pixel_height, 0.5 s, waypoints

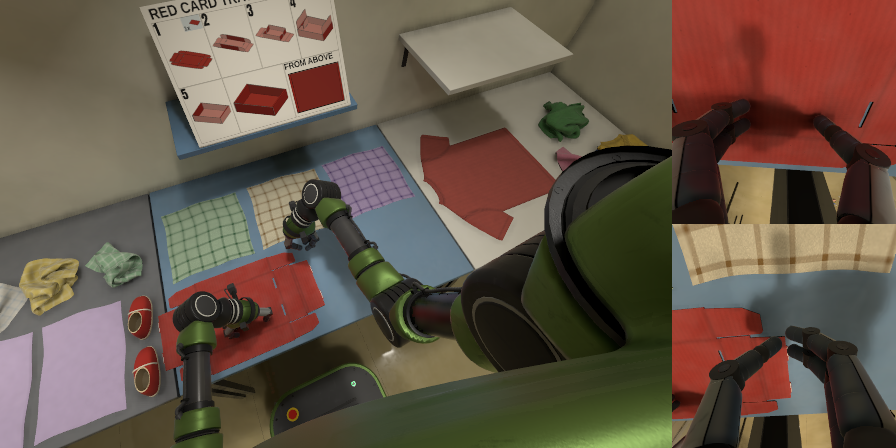R -100 873 433, 0 100 0, 92 0 39, 4, tips 0 -11 146, 12 10 147, -12 10 147. L -237 920 210, -1 100 0, 92 1 38, 70, tips 0 42 145, 12 -45 147, -12 -45 147. Base. Camera 939, 0 86 50, 100 0 0

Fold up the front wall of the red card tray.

R302244066500500500499t500500500i500500500m500500500 L264323016499500499493t500498499i500506500m500506500 B500500500
